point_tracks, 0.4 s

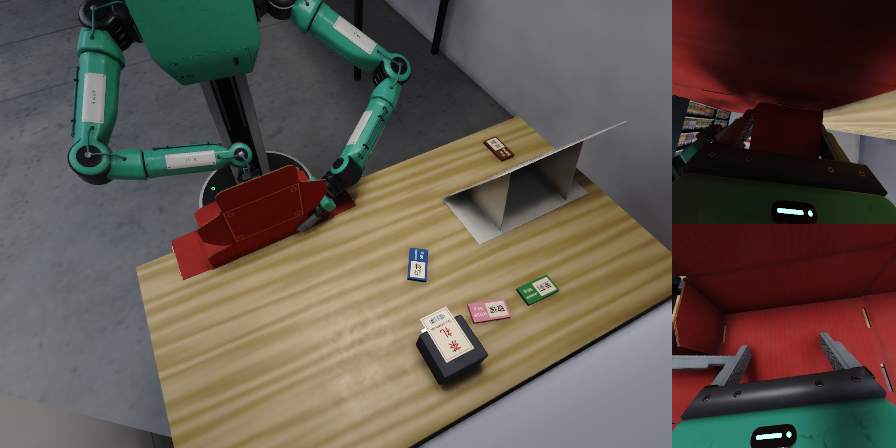R -207 -16 1196, 37 89 26, -86 43 -26, 100. L -122 -23 1188, -74 62 25, 45 74 -50, 84. Base. Camera 1777, -3 -55 -83
0: (250.8, 181.9, 1.165)
1: (285.0, 209.5, 1.211)
2: (249.6, 226.3, 1.181)
10: (323.7, 190.2, 1.157)
11: (301.8, 228.3, 1.161)
12: (288.2, 203.4, 1.214)
base: (0.000, 0.000, 0.000)

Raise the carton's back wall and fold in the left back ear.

0: (251.0, 182.3, 1.166)
1: (285.2, 209.9, 1.212)
2: (249.7, 226.7, 1.181)
10: (323.9, 190.7, 1.155)
11: (302.2, 229.0, 1.159)
12: (288.4, 204.2, 1.211)
